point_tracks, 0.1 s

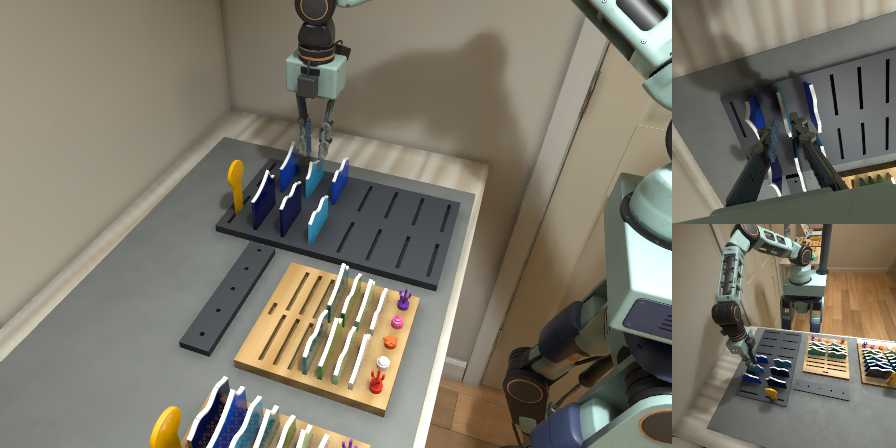R -41 -152 1046, -4 76 65, 94 24 -22, 22. Base. Camera 688, 4 -76 -65
0: (314.9, 89.1, 0.969)
1: (304.0, 143.3, 1.051)
2: (323.9, 147.7, 1.042)
base: (0.000, 0.000, 0.000)

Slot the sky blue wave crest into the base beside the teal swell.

0: (314.9, 97.6, 0.980)
1: (304.1, 150.6, 1.062)
2: (323.8, 155.0, 1.053)
